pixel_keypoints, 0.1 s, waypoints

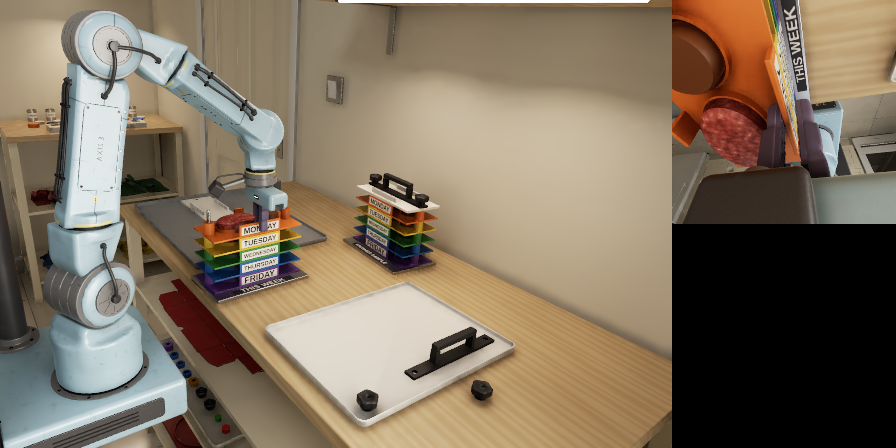R -164 -2 1084, -6 93 36, 61 32 -72, 10. Base. Camera 546, 6 -93 -36

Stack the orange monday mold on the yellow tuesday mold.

R423417500419493502428502498 B500500500
